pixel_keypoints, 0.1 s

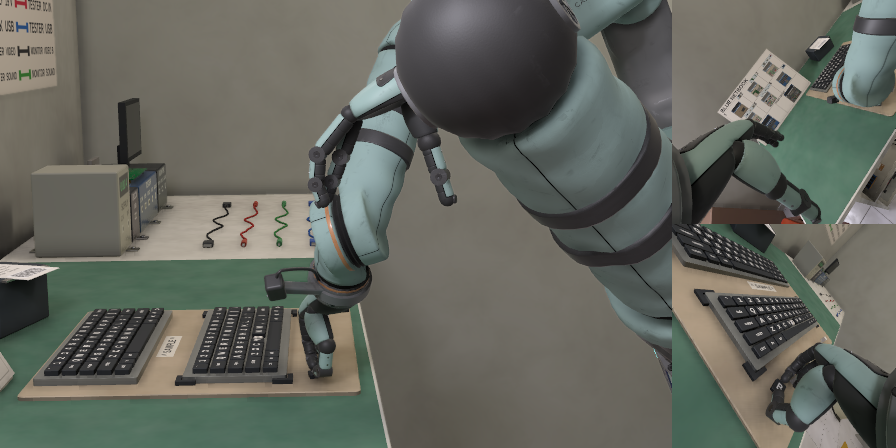R -20 165 1160, 1 99 17, -24 -16 96, 5, tips 15 25 91, 15 50 91, 6 37 57. L 40 -25 860, 1 99 17, 98 2 -17, 81, tips 13 10 103, 18 -89 104, 3 -90 105. Base. Camera 1183, -1 -99 -17

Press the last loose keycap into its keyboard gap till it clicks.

R479542498482706500478699496t500503499i500498499m500500500 L547229500610454500487452500 B500500500
